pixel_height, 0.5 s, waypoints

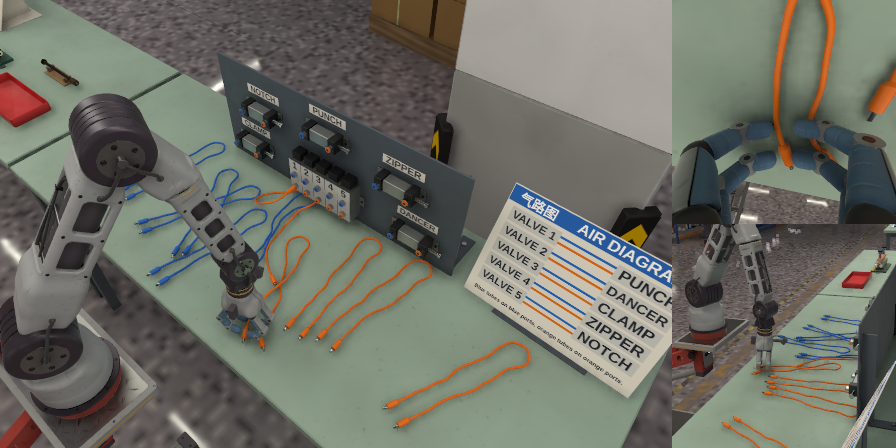R -233 1087 646, -3 100 -8, 94 0 -35, 19, tips 18 -18 130, 18 17 131, -18 16 130, -18 -16 130. Base. Camera 1089, -2 74 67, 100 2 0

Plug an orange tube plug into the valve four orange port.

R247328001500500500499t500500500i500500500m500503500r500499500
